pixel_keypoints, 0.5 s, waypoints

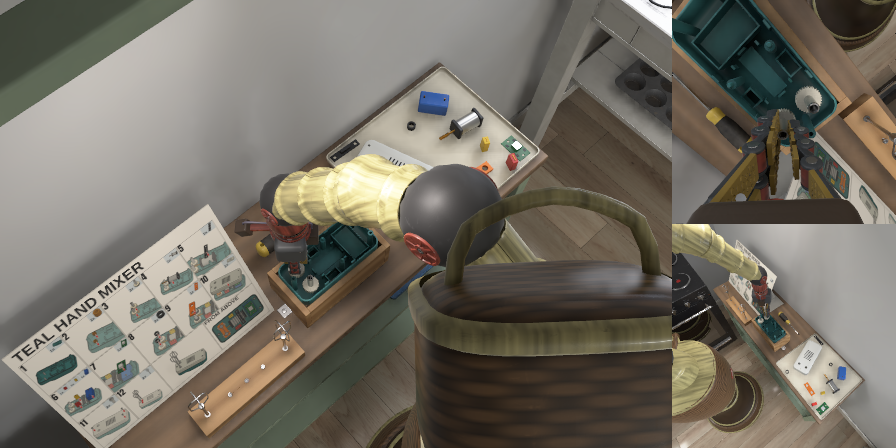R -77 74 1400, 0 40 92, 2 92 -40, 9. Base. Camera 1439, -1 -41 -91

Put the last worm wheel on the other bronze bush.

R455520499459540501459572496 B501500500
